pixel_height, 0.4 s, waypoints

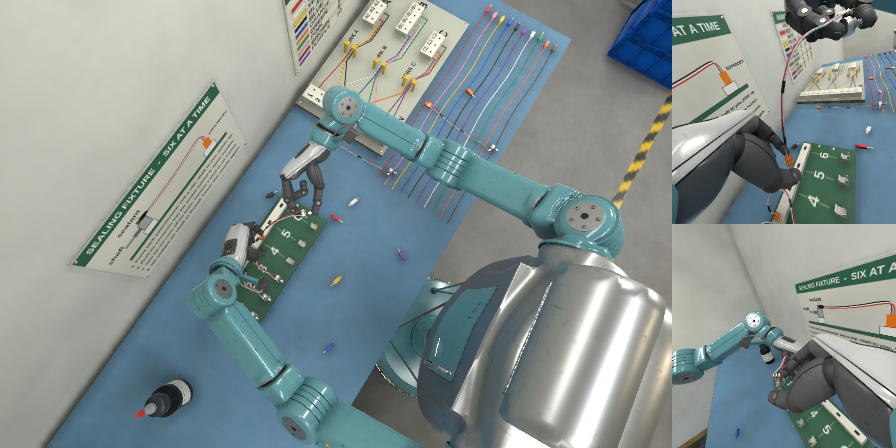R -62 840 201, 15 49 -86, -99 2 -16, 8, tips 14 31 124, 16 64 125, 7 45 64. L -176 972 159, 35 93 15, 23 7 -97, 13, tips 15 -27 124, 15 -67 125, 6 -44 74. Base. Camera 1139, 0 98 20, 100 0 0

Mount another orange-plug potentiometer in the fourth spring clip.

R305209298500500500492t500506499i501493498m500500500 L261242166500500500499t500501500i500499500m499500500
